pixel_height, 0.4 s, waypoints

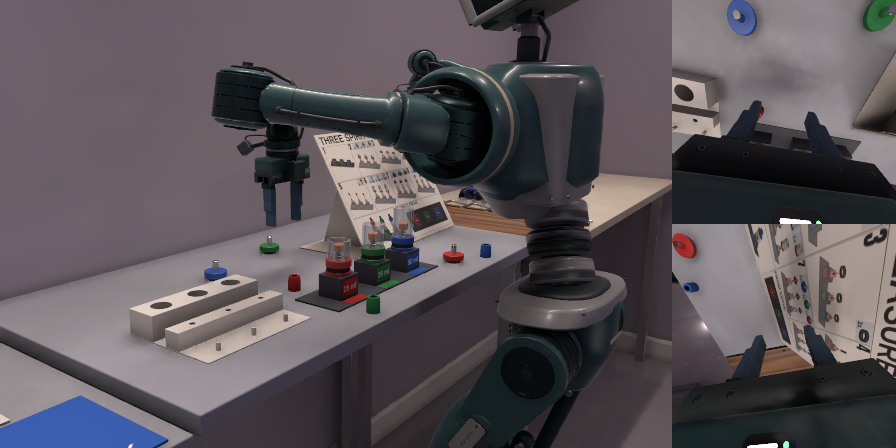R 209 189 1678, 1 100 0, -80 0 60, 54. L -102 281 1298, 1 100 -1, 61 0 79, 62. Base. Camera 406, 0 22 98, 100 0 0

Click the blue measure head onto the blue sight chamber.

R419148217500500500501 L214246065500499501500
